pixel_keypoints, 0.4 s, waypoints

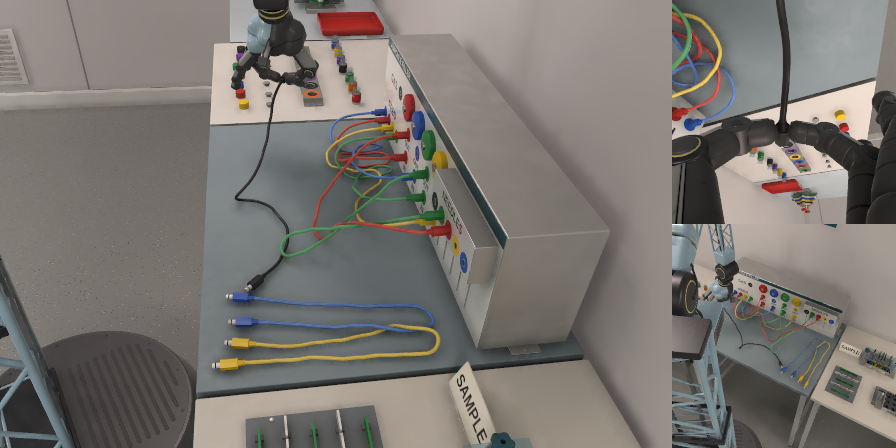R -115 -311 1268, 1 51 86, -97 -21 14, 9, tips 0 -18 157, 30 97 175, 0 14 160, -30 94 177. Camera 1566, 3 -79 -62

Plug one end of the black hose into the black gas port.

R465197486483271476479266482t500522485i500497501m500465472r500500500
